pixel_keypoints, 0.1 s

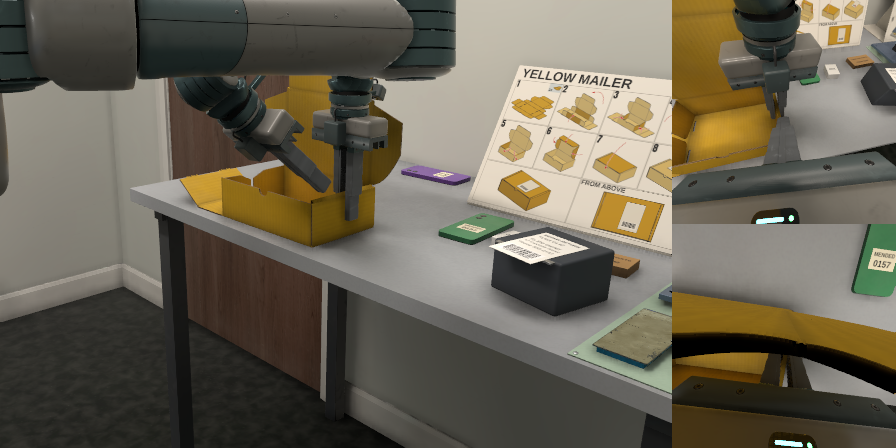R 19 -22 1219, -2 95 31, 73 23 -65, 10. L -25 -67 1149, 60 52 60, 63 14 -76, 0. Base. Camera 403, 2 -95 -31

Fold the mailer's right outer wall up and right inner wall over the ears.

R512377500504478499515483501 L435371500 B500500500
